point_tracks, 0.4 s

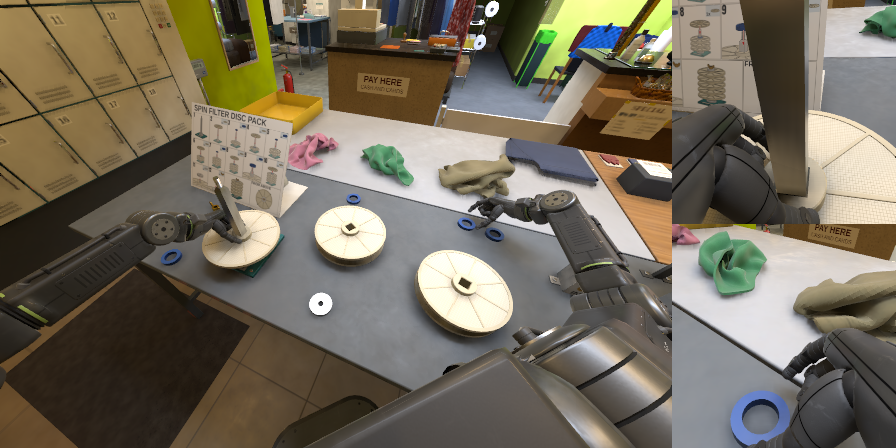R 444 -21 715, -57 53 63, 9 -72 68, 42, tips 13 1 105, 13 75 105, 5 37 63, -8 34 55, -18 33 50. L -268 23 625, 57 52 63, 11 72 -69, 32, tips 13 -9 105, 13 -69 105, 5 -38 53, -9 -36 47, -19 -35 43. Base. Head -21 46. Camera 539, 0 -69 -72
0: (514.6, 193.6, 0.639)
1: (477.5, 223.6, 0.693)
2: (470.9, 209.8, 0.736)
3: (0.013, 0.001, 0.105)
4: (0.013, 0.075, 0.105)
5: (0.005, 0.037, 0.063)
6: (-0.008, 0.034, 0.055)
7: (-0.018, 0.033, 0.050)
10: (197.6, 207.0, 0.549)
11: (237.1, 238.5, 0.607)
12: (240.6, 224.7, 0.643)
13: (0.013, -0.009, 0.105)
14: (0.013, -0.069, 0.105)
15: (0.005, -0.038, 0.053)
16: (-0.009, -0.036, 0.047)
17: (-0.019, -0.035, 0.043)
base: (0.000, 0.000, 0.000)
head: (-0.365, 0.807)

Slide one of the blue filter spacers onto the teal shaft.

0: (505.1, 199.7, 0.656)
1: (469.0, 227.3, 0.714)
2: (464.1, 215.8, 0.749)
3: (0.013, 0.007, 0.105)
4: (0.013, 0.066, 0.105)
6: (-0.009, 0.034, 0.056)
10: (197.6, 207.0, 0.550)
11: (237.6, 236.4, 0.613)
12: (240.1, 226.6, 0.638)
13: (0.014, -0.028, 0.103)
14: (0.014, -0.052, 0.103)
15: (0.005, -0.037, 0.054)
17: (-0.018, -0.035, 0.043)
